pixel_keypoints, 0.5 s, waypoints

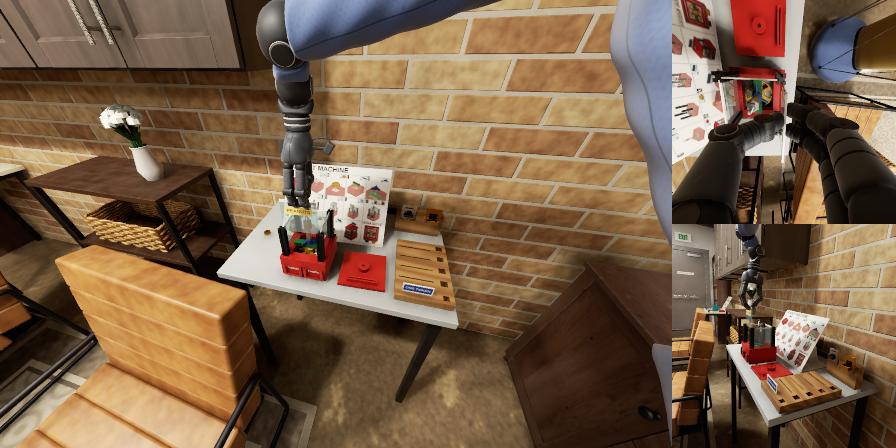R -89 -64 604, -2 85 53, -24 51 -83, 0, tips 0 -10 176, 15 10 178, -15 10 178. Base. Head 4 37. Camera 585, -1 -80 -60

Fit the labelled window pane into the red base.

R463407516467469514465474515t500515493i500488495m500486493 B500500500
